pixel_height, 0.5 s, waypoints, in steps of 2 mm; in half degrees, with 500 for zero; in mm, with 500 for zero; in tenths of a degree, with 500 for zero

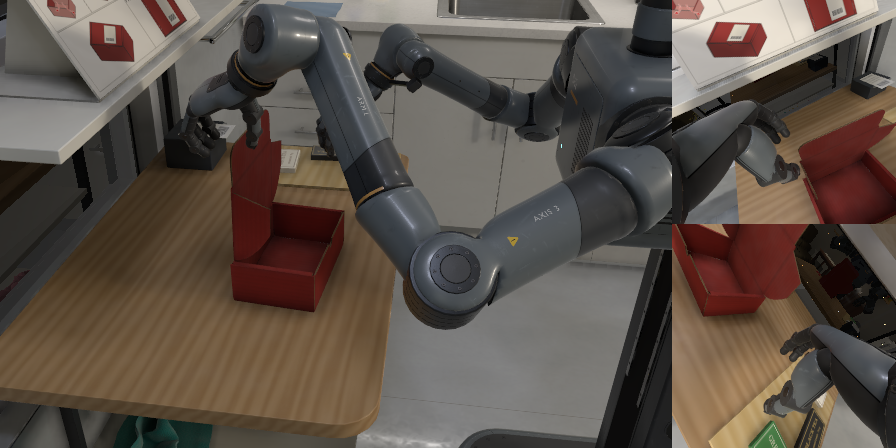R 33 585 1308, -1 100 9, -96 2 -28, 72, tips 16 2 124, 28 91 125, 6 91 125, -17 92 121. L -150 408 934, 8 94 33, 97 0 -23, 43, tips 17 -17 123, 26 -77 125, 6 -77 124, -15 -77 121. Base. Camera 1487, 0 51 86, 100 -1 0

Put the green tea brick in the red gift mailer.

R372128444504558504507t500497500i500503500m500503500r500503500 L230137540500500500501t500500500i500500500r500499500 B500500500
